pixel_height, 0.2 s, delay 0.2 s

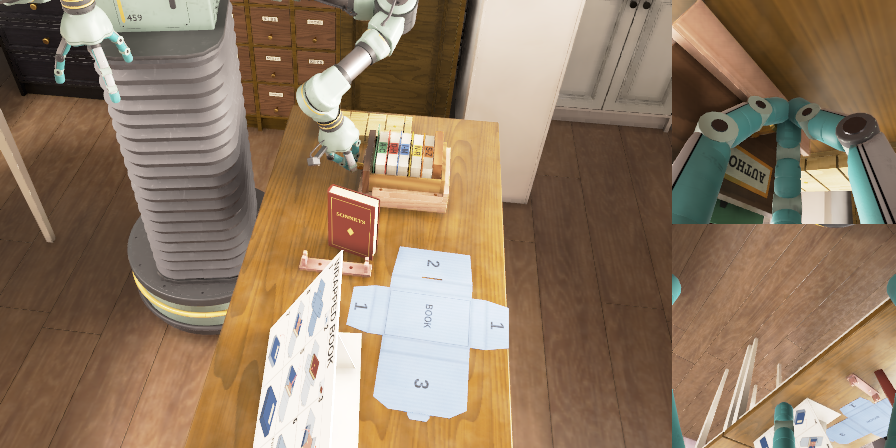R -476 750 1137, 0 100 0, 100 0 4, 142, tips 0 -82 147, 71 41 147, -71 41 147. L 36 1043 1204, 32 94 15, -94 29 19, 0, tips 0 10 149, 7 0 146, -6 1 147. Base. Camera 1098, 0 72 69, 100 0 0

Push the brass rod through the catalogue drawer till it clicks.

R100075348500500500500 L355163055500500499500t500493496i495498498m506497498 B500500500
